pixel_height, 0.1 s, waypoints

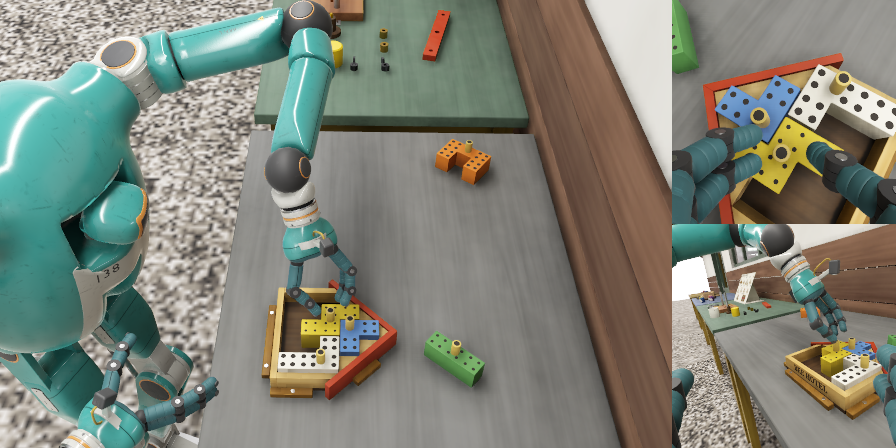R -242 871 578, 51 7 86, 86 6 -51, 126, tips 0 -75 146, 12 74 147, -12 74 147. L -13 939 751, 27 86 -43, -89 5 -46, 31, tips 0 25 145, 12 -23 146, -12 -23 146. Base. Camera 1033, 0 71 70, 100 0 0

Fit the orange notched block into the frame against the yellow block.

R166365162500500500500 L327297101500500499501t500500500i500500500m500499500 B500500500
